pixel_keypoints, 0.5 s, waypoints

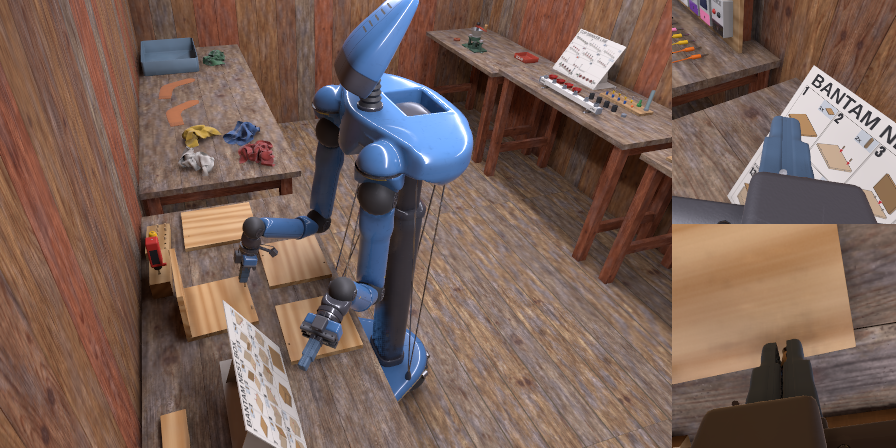R -336 195 1810, -25 82 51, -30 -57 76, 6. L -78 340 1213, -43 72 -54, -90 -27 34, 0. Base. Camera 1300, 2 -80 -60

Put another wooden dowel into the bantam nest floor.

R412542502408582504406578500 L489646500 B500500500
